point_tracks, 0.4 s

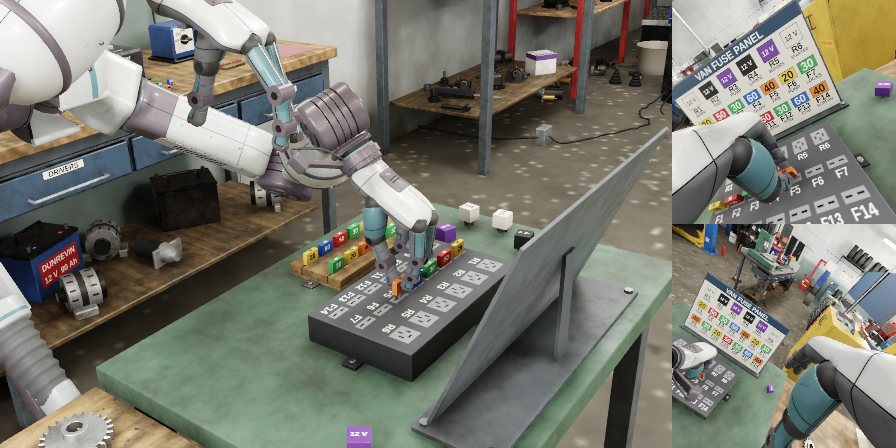R -110 -119 881, 5 91 42, 81 21 -55, 119, tips 21 -14 152, 30 130 154, 6 130 155. L 95 77 1114, 5 92 39, -86 -16 49, 0, tips 21 -46 152, 25 -69 155, 8 -56 78. Base. Camera 620, -5 -91 -42
0: (229.1, 14.3, 0.831)
1: (197.3, 112.2, 0.919)
2: (286.1, 129.0, 0.843)
3: (0.021, -0.014, 0.152)
4: (0.030, 0.130, 0.154)
5: (0.006, 0.130, 0.155)
10: (398.7, 198.9, 1.067)
11: (394.1, 274.2, 1.119)
12: (406.4, 276.8, 1.109)
13: (0.021, -0.046, 0.152)
14: (0.025, -0.069, 0.155)
15: (0.008, -0.056, 0.078)
base: (0.000, 0.000, 0.000)

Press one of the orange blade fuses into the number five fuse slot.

0: (229.5, 14.5, 0.831)
1: (197.7, 112.4, 0.919)
2: (286.6, 129.3, 0.843)
10: (397.9, 202.5, 1.070)
11: (393.3, 277.3, 1.122)
12: (405.7, 280.0, 1.112)
13: (0.025, -0.060, 0.147)
14: (0.027, -0.053, 0.149)
